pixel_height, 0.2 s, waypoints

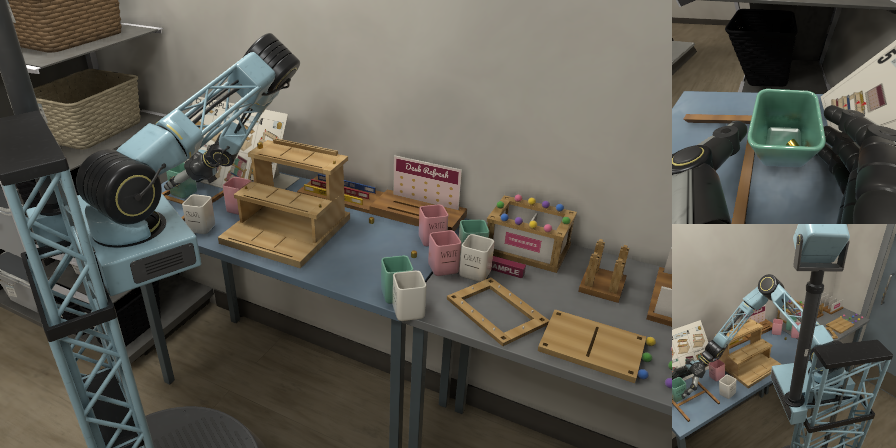R -568 957 1904, -69 57 44, 54 0 84, 99, tips 0 -63 176, 30 61 178, 0 60 178, -30 61 178. Base. Camera 1020, -2 52 85, 100 3 0

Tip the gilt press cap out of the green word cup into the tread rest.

R182177062500500500487t500508500i500491500m500492500r500491500 B500500501
